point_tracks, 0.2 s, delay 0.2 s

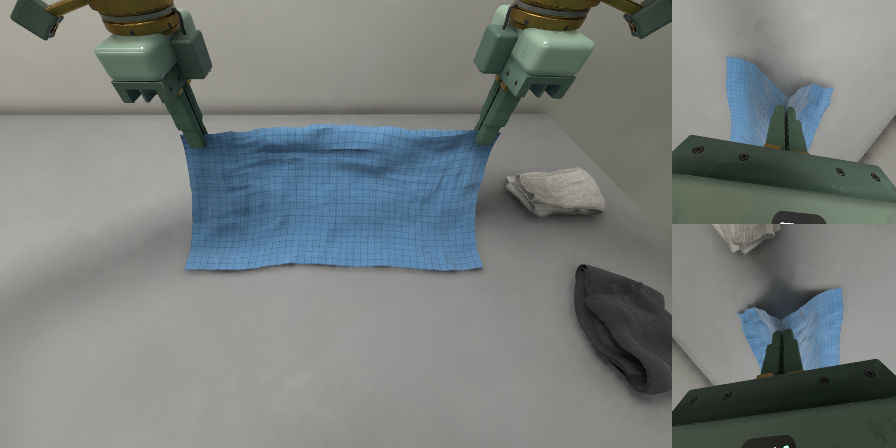R 194 -119 357, -3 62 78, -1 78 -62, 2. L -180 -114 355, 0 62 79, 1 -79 62, 2. Base. Head 0 50. Camera 485, 0 -64 -77
0: (541.0, 20.8, 0.263)
1: (481.4, 126.5, 0.364)
2: (487.1, 136.3, 0.350)
10: (145.2, 25.0, 0.261)
11: (198.4, 129.9, 0.362)
12: (193.0, 139.9, 0.348)
base: (0.000, 0.000, 0.000)
head: (-0.001, 0.873)

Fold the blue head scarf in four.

0: (574.4, -45.5, 0.226)
1: (496.6, 90.7, 0.329)
2: (504.5, 101.9, 0.314)
10: (113.4, -42.4, 0.225)
11: (182.8, 94.6, 0.326)
12: (176.7, 103.5, 0.314)
